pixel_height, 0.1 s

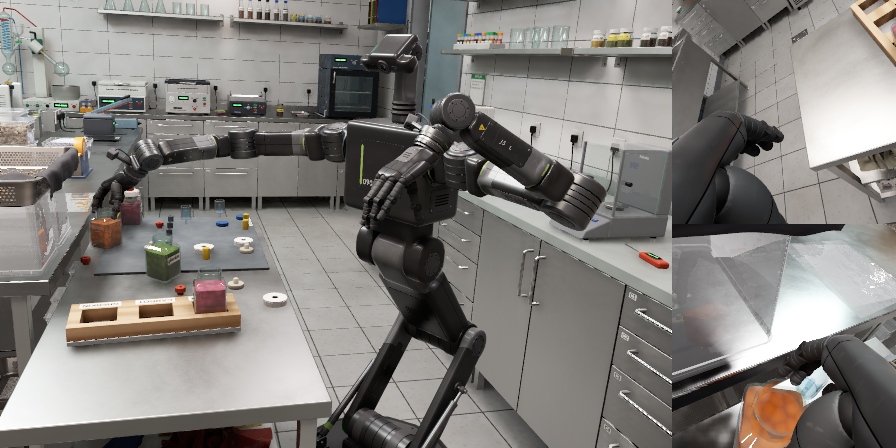R -664 469 1733, -21 94 -28, -79 0 61, 71, tips 15 4 124, 24 90 125, 6 90 125, -10 40 66, -21 39 60. L 121 280 1092, 0 100 0, 88 0 48, 96, tips 15 12 123, 21 -106 124, 4 -106 125, -13 -107 122, -28 -104 102. Base. Camera 585, 1 26 96, 100 -5 0

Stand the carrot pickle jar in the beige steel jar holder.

R105211116500500500493t500504500i500496500m500496500r500500500l500501500 L392217305 B500500500
